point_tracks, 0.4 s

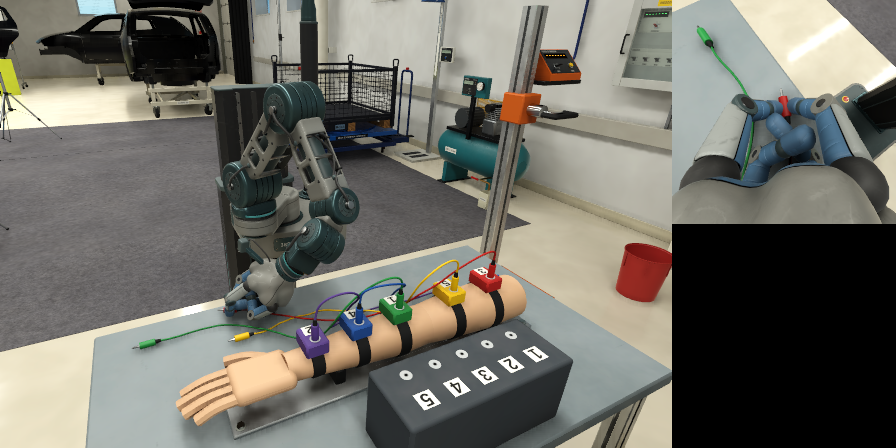R -214 187 890, -71 59 39, 59 20 78, 0, tips 0 -15 157, 19 0 160, 0 -15 128, 24 0 98. Base. Camera 552, 1 -91 -42
0: (272.4, 279.8, 0.843)
1: (232.7, 309.4, 0.882)
2: (239.9, 309.7, 0.897)
3: (0.000, -0.015, 0.157)
4: (0.019, 0.000, 0.160)
5: (0.000, -0.015, 0.128)
6: (0.024, 0.000, 0.098)
base: (0.000, 0.000, 0.000)

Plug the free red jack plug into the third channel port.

0: (273.3, 271.1, 0.835)
1: (233.3, 301.4, 0.873)
2: (240.5, 301.9, 0.889)
3: (0.000, 0.004, 0.146)
4: (0.003, 0.000, 0.151)
5: (0.000, -0.018, 0.127)
6: (0.023, 0.000, 0.099)
